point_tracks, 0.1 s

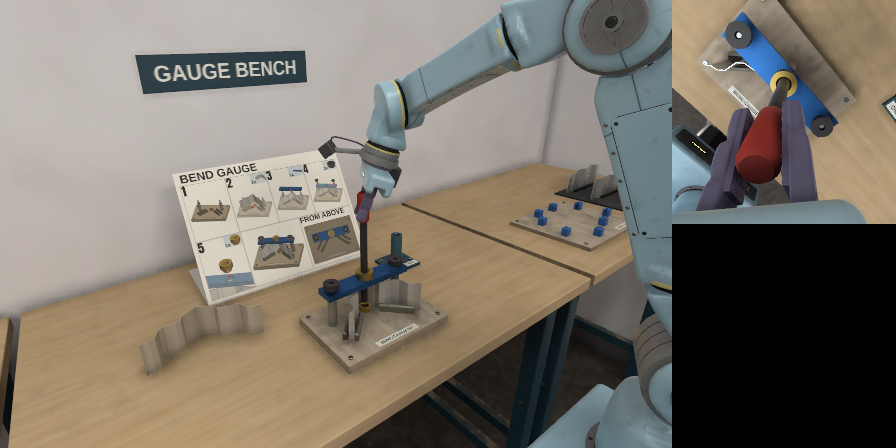R 45 -27 733, -31 88 35, -7 -39 92, 21. Camera 492, -3 -92 -39
0: (382.3, 145.9, 0.691)
1: (360.9, 212.1, 0.714)
2: (358.2, 204.3, 0.752)

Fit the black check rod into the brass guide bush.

0: (382.2, 153.9, 0.696)
1: (360.3, 217.2, 0.729)
2: (358.9, 213.2, 0.747)
